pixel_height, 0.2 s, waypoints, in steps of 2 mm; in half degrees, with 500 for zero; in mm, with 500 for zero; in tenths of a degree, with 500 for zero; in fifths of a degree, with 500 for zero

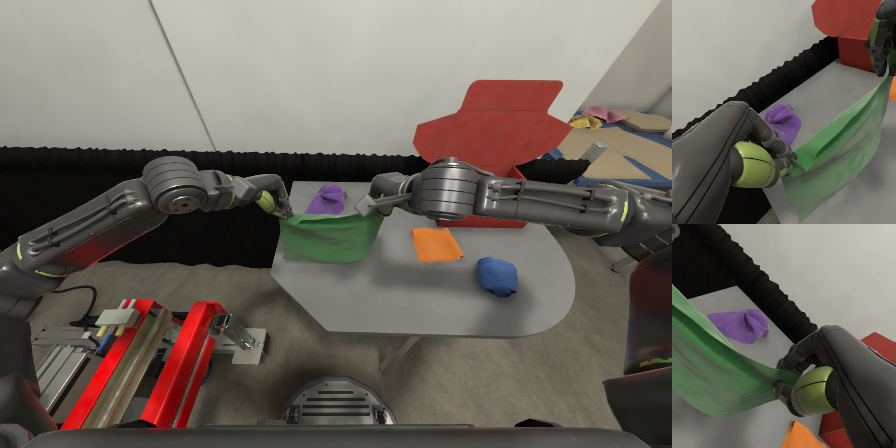R 95 361 360, -5 98 19, -23 -20 95, 0, tips 16 44 122, 22 56 125, 4 56 125, -13 52 122, -27 54 109. L -111 362 357, 36 93 5, -33 17 -93, 0, tips 12 -44 124, 19 -50 125, 4 -50 127, -13 -47 121, -27 -49 110. Base. Head 0 48. Camera 1360, 0 74 67, 100 0 0

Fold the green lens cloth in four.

R374217484502496501500t501509496i499492497m500497499r500500500l500500500 L289218483500496496501t506475488i499515494m501508496r500500500l500500500 B500500500
